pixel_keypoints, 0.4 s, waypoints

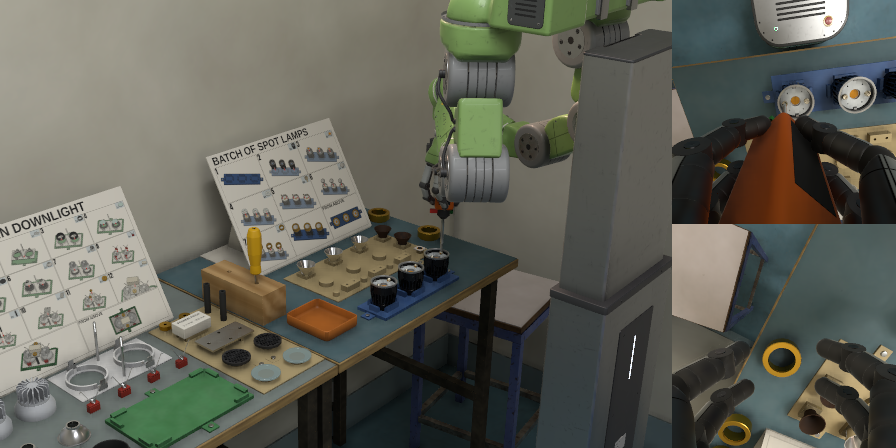R 273 -68 2399, 0 92 39, -20 39 -90, 53, tips 18 -35 146, 18 34 146, -18 34 147, -18 -34 146. L 243 -53 2169, -1 91 41, -77 25 -58, 18, tips 19 16 145, 18 -18 145, -18 -18 145, -18 17 145. Base. Camera 995, 0 -92 -39

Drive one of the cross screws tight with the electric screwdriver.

R610389501609451499606465502t500501500i500500500m500500500r500500500 L608397502602473504609470500t499467480i502548466m500546468r500454467 B500500500
